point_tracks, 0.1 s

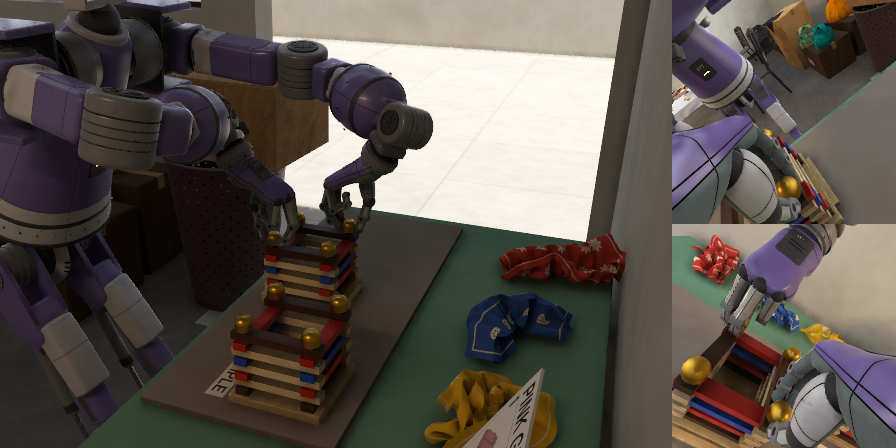R -107 20 1207, -1 92 39, 89 18 -41, 21, tips 15 28 124, 25 64 126, 6 64 125, -10 43 56. L 24 -1 1258, 0 92 39, 89 18 -42, 21, tips 15 -29 124, 24 -65 126, 6 -65 125, -11 -43 56. Base. Camera 634, 1 -92 -39
0: (270.8, 168.5, 1.160)
1: (262.8, 232.6, 1.215)
2: (283.1, 237.0, 1.198)
3: (0.015, 0.028, 0.124)
4: (0.025, 0.064, 0.126)
5: (0.006, 0.064, 0.125)
6: (-0.010, 0.043, 0.056)
10: (349.2, 158.2, 1.211)
11: (359.0, 224.3, 1.249)
12: (338.4, 220.2, 1.266)
13: (0.015, -0.029, 0.124)
14: (0.024, -0.065, 0.126)
15: (0.006, -0.065, 0.125)
16: (-0.011, -0.043, 0.056)
base: (0.000, 0.000, 0.000)

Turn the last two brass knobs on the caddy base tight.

0: (270.3, 168.1, 1.159)
1: (259.9, 234.5, 1.206)
2: (284.9, 234.5, 1.206)
3: (0.014, 0.027, 0.124)
4: (0.025, 0.066, 0.125)
5: (0.006, 0.066, 0.125)
10: (349.1, 157.7, 1.211)
11: (360.4, 221.8, 1.258)
12: (336.2, 221.7, 1.258)
13: (0.016, -0.027, 0.124)
14: (0.024, -0.067, 0.125)
15: (0.006, -0.067, 0.125)
